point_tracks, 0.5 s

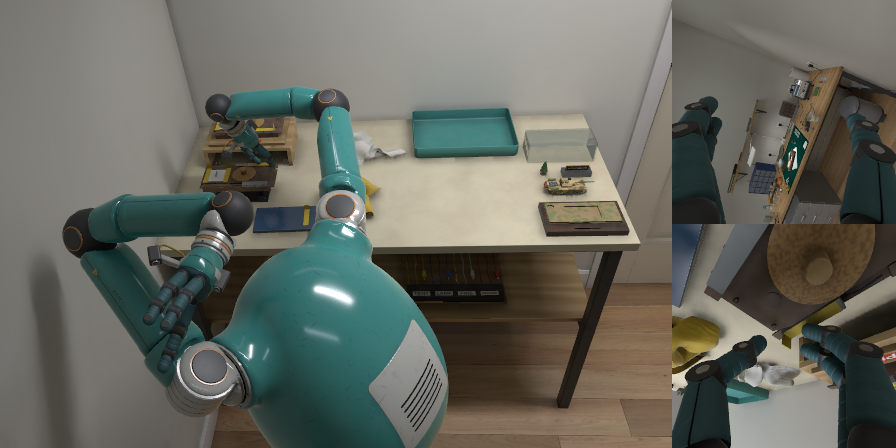R -204 -185 1756, 42 49 76, -69 -38 62, 35, tips 0 -27 146, 12 26 147, -12 25 147. L -234 159 826, -29 75 -59, -18 57 80, 126, tips 0 75 145, 12 -74 147, -12 -74 147. Camera 1131, -7 -73 -68
0: (241.9, 133.6, 1.665)
1: (270.0, 161.9, 1.739)
2: (258.3, 155.9, 1.773)
3: (0.000, -0.027, 0.146)
4: (0.012, 0.026, 0.147)
5: (-0.012, 0.025, 0.147)
10: (199.6, 270.0, 0.897)
11: (164.4, 361.3, 0.884)
12: (159.5, 316.7, 0.767)
13: (0.000, 0.075, 0.145)
14: (0.012, -0.074, 0.147)
15: (-0.012, -0.074, 0.147)

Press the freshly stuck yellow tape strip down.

0: (244.3, 132.4, 1.665)
1: (273.0, 160.0, 1.739)
2: (260.4, 155.3, 1.773)
3: (0.000, -0.027, 0.145)
4: (0.012, 0.025, 0.147)
5: (-0.012, 0.025, 0.146)
10: (199.2, 269.9, 0.897)
11: (164.1, 361.3, 0.885)
12: (159.2, 316.6, 0.767)
